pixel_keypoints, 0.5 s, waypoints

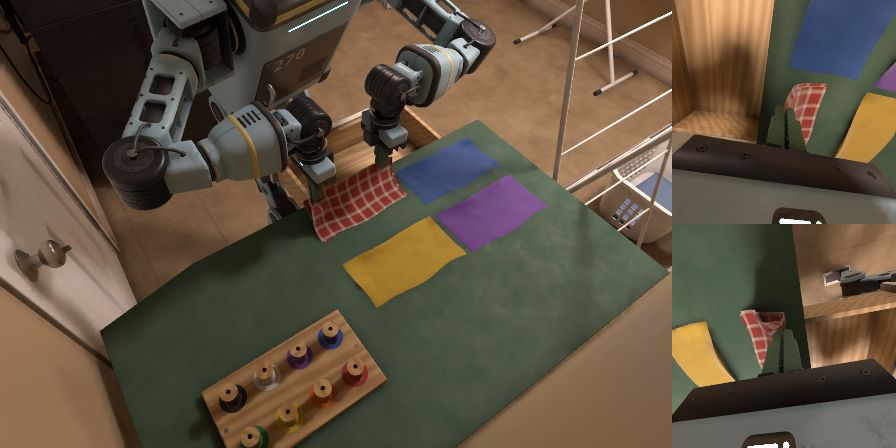R -47 -70 992, 3 60 80, -56 -65 51, 2. L 108 -151 1051, 2 61 79, 53 66 -53, 2. Base. Camera 1645, 0 -58 -81

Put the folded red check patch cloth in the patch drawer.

R472343493480413489474402494 L548299490545363496542358492 B500500500
